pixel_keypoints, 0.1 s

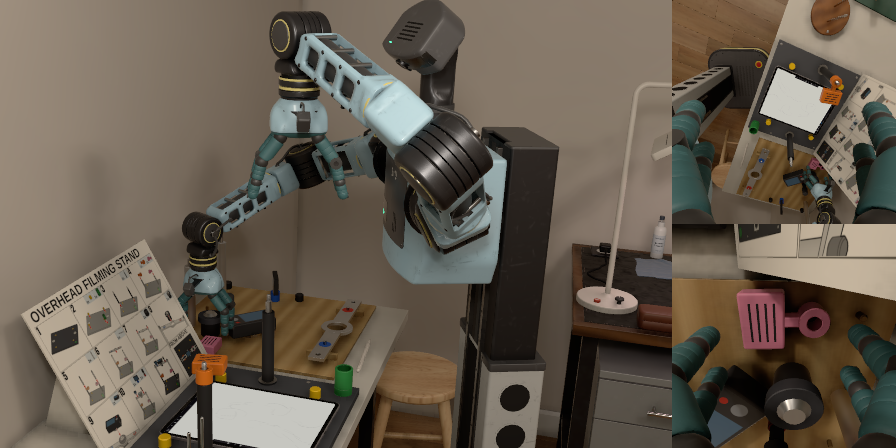R -293 222 1826, -3 96 29, -97 -10 21, 94, tips 18 -55 131, 19 55 131, -19 55 131, -19 -55 131. L -57 -55 1218, -3 95 30, -99 0 -12, 112, tips 19 66 131, 19 -66 131, -19 -66 131, -19 66 131. Base. Camera 820, 4 -96 -29

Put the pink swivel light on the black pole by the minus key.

R367573500393653500343643500t500500500i500500500m500501499r500500500 L462324500 B500500500
